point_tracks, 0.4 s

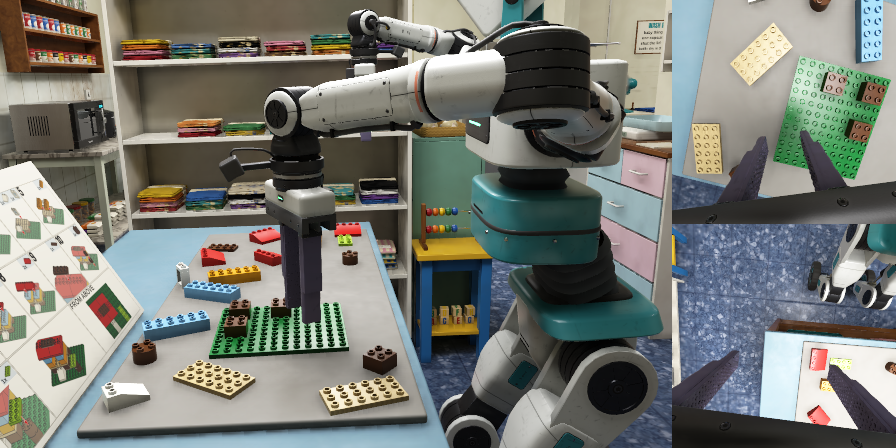R 73 -225 1442, 3 97 25, -3 25 -97, 128. L -46 111 787, 2 97 25, -44 -21 87, 48. Base. Camera 1222, -3 -97 -25
0: (363.6, 82.8, 1.412)
1: (363.9, 129.7, 1.513)
2: (365.0, 135.5, 1.370)
10: (298.1, 218.9, 0.757)
11: (292.0, 296.5, 0.817)
12: (311.6, 313.3, 0.758)
base: (0.000, 0.000, 0.000)

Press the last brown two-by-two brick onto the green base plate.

0: (363.7, 82.9, 1.412)
1: (363.9, 129.8, 1.513)
2: (365.1, 135.6, 1.370)
10: (357.6, 230.0, 0.723)
11: (341.4, 312.5, 0.776)
12: (378.8, 326.8, 0.728)
